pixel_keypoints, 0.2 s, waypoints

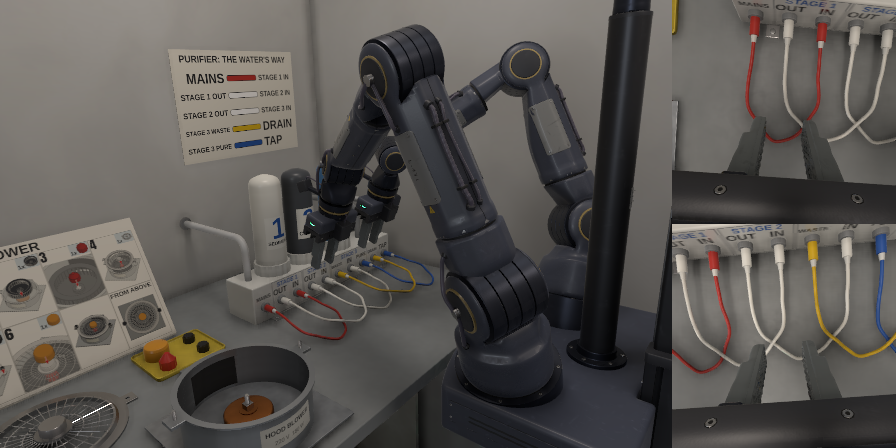R 78 39 1130, -20 85 48, 68 -23 69, 31. L -29 78 1022, -19 85 49, 68 -24 69, 31. Base. Camera 528, -6 -96 -27

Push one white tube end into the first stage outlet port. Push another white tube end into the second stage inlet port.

done
